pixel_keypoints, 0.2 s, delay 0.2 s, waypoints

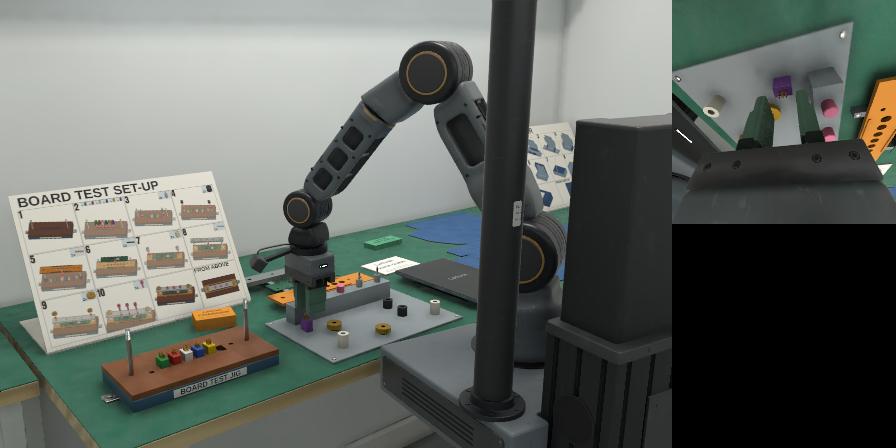R -49 150 1284, 1 97 25, -57 -20 80, 29. Base. Camera 1322, -1 -97 -25

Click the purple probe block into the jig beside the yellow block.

R472538503480634503466623503 B500500500
